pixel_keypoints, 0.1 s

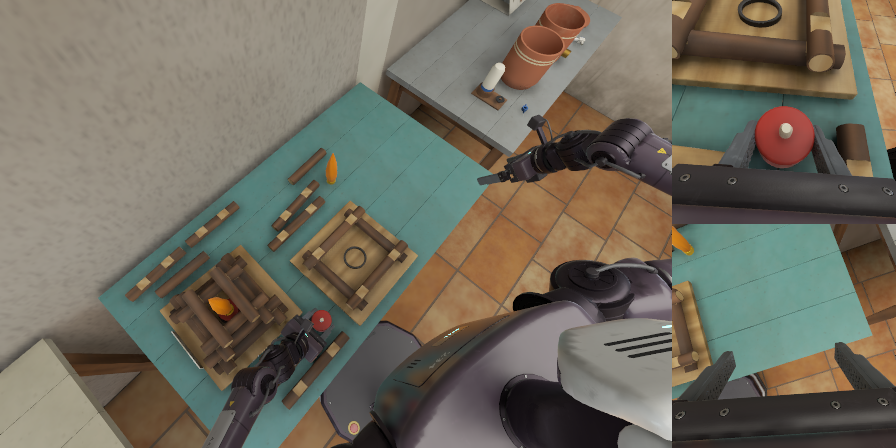R 436 -144 844, -32 4 94, 82 -49 30, 110. L -41 278 901, 45 -21 87, 74 63 -23, 56. Base. Camera 964, 5 -39 -92

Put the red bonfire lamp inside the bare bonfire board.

R701404500 L462676496493654498476631495 B500500500
